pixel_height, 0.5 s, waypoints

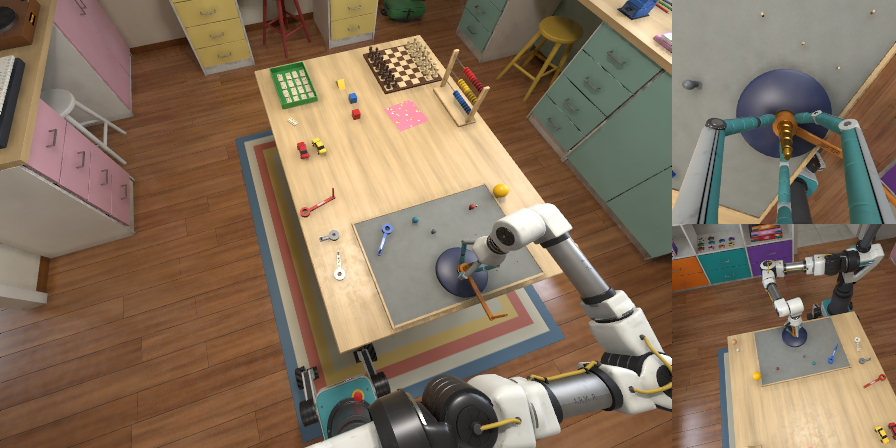R 415 872 246, 1 100 -3, 32 -3 -95, 32, tips 0 -21 199, 20 12 199, -20 12 199. Base. Camera 927, -1 91 42, 100 1 0

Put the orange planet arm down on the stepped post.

R465267054500500500507t500496500i503502500m497502500 B500500500
